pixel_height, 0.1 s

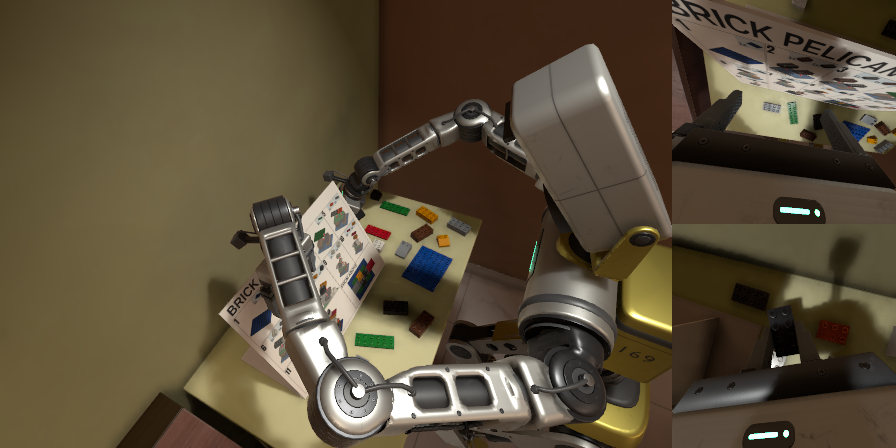R -69 794 752, -50 87 0, 1 0 100, 30. L -134 611 392, 0 100 0, 49 0 87, 110. Base. Camera 851, -6 73 68, 100 8 0

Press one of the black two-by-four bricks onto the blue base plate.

R344219069500465500470 L294287240 B500500500
